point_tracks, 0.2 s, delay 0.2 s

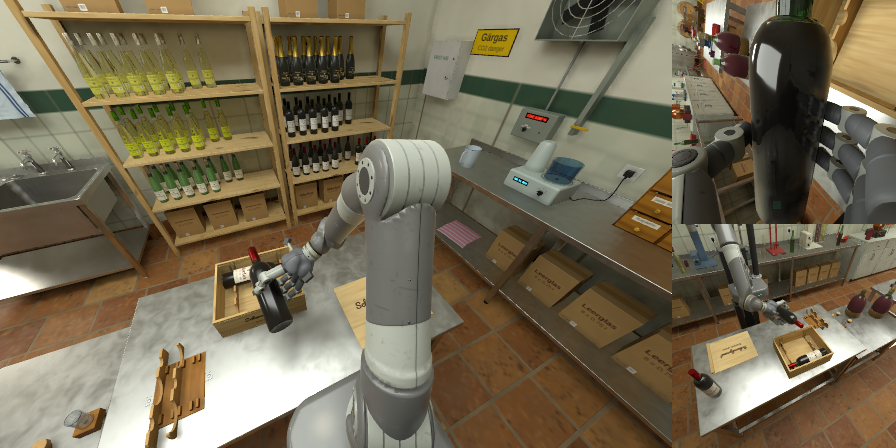R -211 212 715, -73 67 14, 44 31 84, 69, tips 0 -45 176, 30 47 178, 0 47 178, -30 47 178. Base. Camera 892, 0 -77 -64
0: (295.4, 265.2, 0.698)
1: (258.8, 288.7, 0.677)
2: (278.2, 290.3, 0.753)
3: (0.000, -0.045, 0.176)
4: (0.030, 0.047, 0.178)
5: (0.000, 0.047, 0.178)
6: (-0.030, 0.047, 0.178)
base: (0.000, 0.000, 0.000)

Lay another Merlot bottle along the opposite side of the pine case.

0: (285.0, 256.0, 0.695)
1: (253.1, 280.3, 0.698)
2: (273.5, 285.6, 0.743)
3: (0.000, -0.018, 0.169)
4: (0.030, 0.028, 0.176)
5: (0.000, 0.028, 0.176)
6: (-0.030, 0.028, 0.176)
